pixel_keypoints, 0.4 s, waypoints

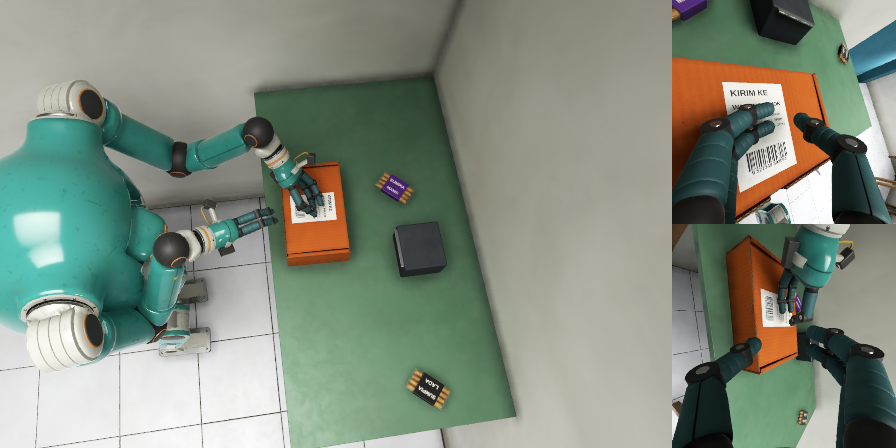R -171 -5 1213, 71 -24 66, 58 -33 -74, 50, tips 0 -34 146, 12 33 147, -12 33 146. L -55 -43 1301, 53 72 44, -15 60 -79, 20, tips 0 19 146, 12 -18 146, -12 -18 146. Base. Camera 2116, 5 -34 -94

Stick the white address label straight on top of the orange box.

R383515501420503501434488501t500500500i500500500m500500500 L450421505475484503479467508t500501500i500501500m500496502 B500500500
